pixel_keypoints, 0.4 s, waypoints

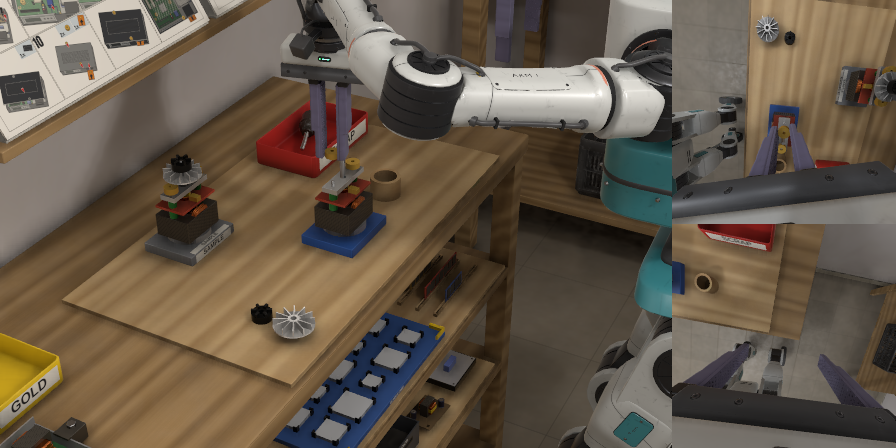R 302 -309 1863, 3 84 54, 46 -49 74, 128. L -6 -109 1625, 2 84 54, -96 -13 24, 20. Base. Camera 955, -3 -84 -54

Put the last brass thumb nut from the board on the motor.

R684129500 L492293507485402506504406507 B500500500
